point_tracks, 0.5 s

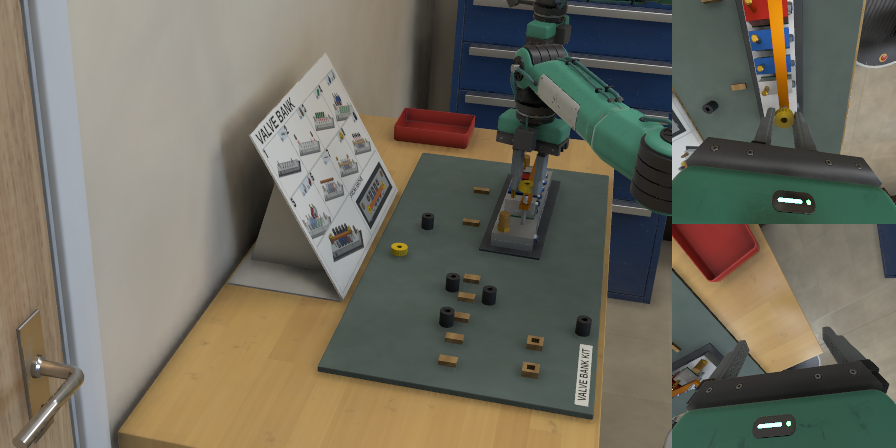R 435 -314 2131, -2 89 46, 57 -37 73, 110. L 326 -67 1724, -2 89 45, 84 26 -47, 27. Base. Camera 837, 2 -89 -46
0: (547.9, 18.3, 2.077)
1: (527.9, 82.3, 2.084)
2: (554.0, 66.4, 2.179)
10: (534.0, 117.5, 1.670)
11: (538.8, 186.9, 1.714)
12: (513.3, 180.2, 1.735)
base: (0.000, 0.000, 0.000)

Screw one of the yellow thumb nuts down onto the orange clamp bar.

0: (547.7, 18.4, 2.077)
1: (527.8, 82.4, 2.084)
2: (553.8, 66.5, 2.179)
10: (534.1, 122.4, 1.673)
11: (531.7, 189.7, 1.723)
12: (520.4, 186.7, 1.733)
